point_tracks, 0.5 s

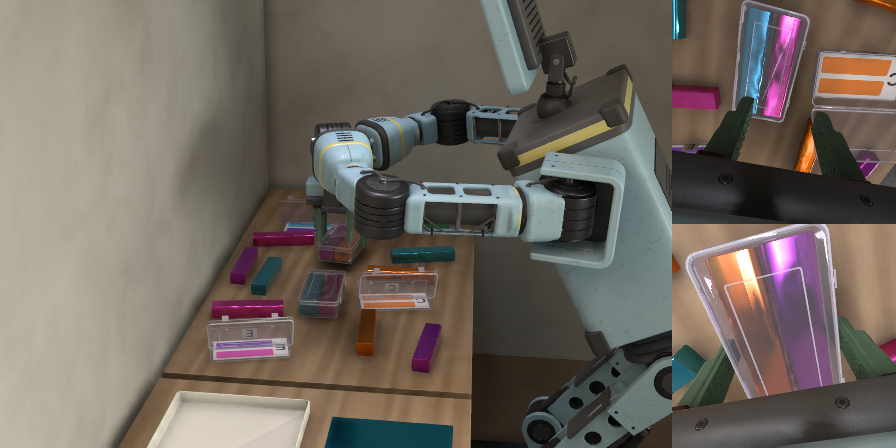R 18 37 2355, 1 93 37, -96 -10 27, 87. L -4 23 2097, 1 93 36, 99 4 -12, 55. Base. Camera 950, 0 -93 -37
0: (342.2, 191.0, 2.310)
1: (364.3, 241.0, 2.340)
2: (321.1, 236.3, 2.369)
10: (332.8, 179.7, 2.054)
11: (350.8, 234.4, 2.092)
12: (315.7, 233.0, 2.101)
base: (0.000, 0.000, 0.000)

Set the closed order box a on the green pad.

0: (346.9, 169.1, 2.276)
1: (364.8, 222.9, 2.289)
2: (329.9, 212.9, 2.351)
10: (332.9, 179.9, 2.054)
11: (350.9, 234.5, 2.092)
12: (315.8, 233.1, 2.101)
